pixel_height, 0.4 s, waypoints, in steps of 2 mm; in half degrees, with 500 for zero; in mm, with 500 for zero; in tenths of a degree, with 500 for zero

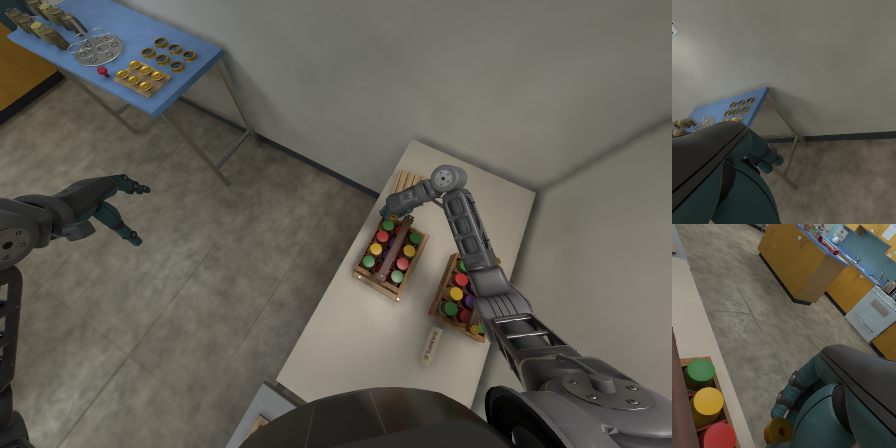R 195 711 283, -1 100 1, -99 -1 -15, 19, tips 15 28 124, 23 62 125, 6 61 125, -10 43 56. L -411 431 178, 0 100 0, 18 0 -98, 96, tips 15 12 123, 21 -106 124, 4 -106 125, -13 -107 122. Base. Camera 1721, 0 94 34, 100 0 0

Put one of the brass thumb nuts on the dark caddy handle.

R411212496500498499485t501519494i499492497m500490496r500499501 L138213645 B500500500
